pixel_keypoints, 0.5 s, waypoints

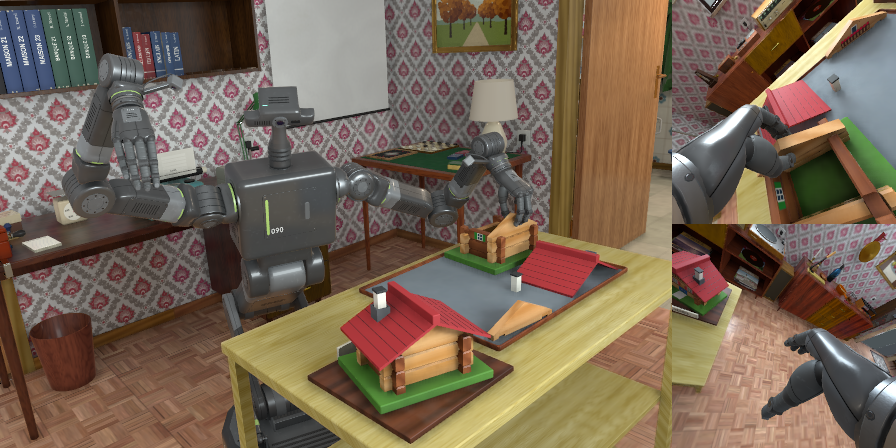R -367 -93 1146, 7 95 31, 38 26 -89, 96, tips 15 -12 123, 21 106 124, 4 106 125, -13 107 122, -28 104 102. L 490 -12 1610, 7 96 29, -57 -20 79, 20, tips 15 -29 124, 24 -64 126, 6 -64 126, -10 -42 56, -22 -42 51. Base. Camera 1445, -7 -95 -31

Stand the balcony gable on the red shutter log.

R304337500 L677414493668475496683480490t500505500i500494500m500494500r500502506l500503505 B500500500
